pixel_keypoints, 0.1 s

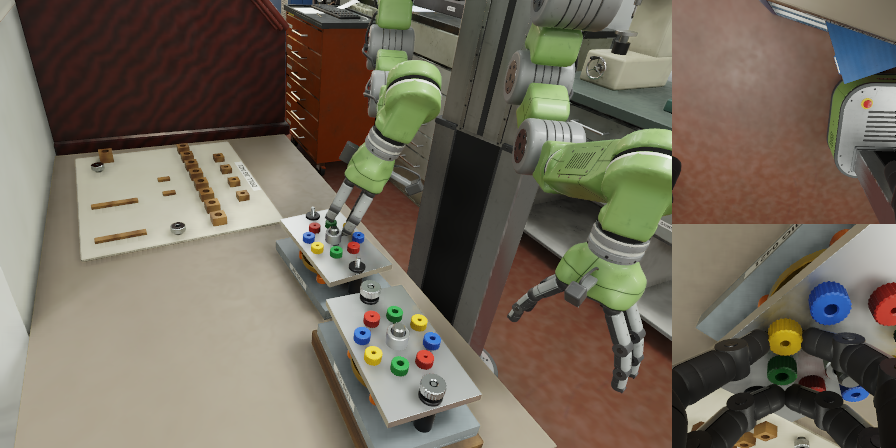R 9 -10 817, -41 72 56, -24 51 -83, 16, tips 18 -15 147, 18 17 147, -18 7 143, -18 -7 143. L 319 157 630, -7 84 54, -64 -45 63, 126, tips 18 74 147, 18 -74 147, -18 -74 147, -18 74 147. Base. Camera 520, 7 -84 -53

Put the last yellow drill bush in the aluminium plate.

R535408500506481502502498497t500499500i500501500m500502500r500498500 L764567500 B500500500
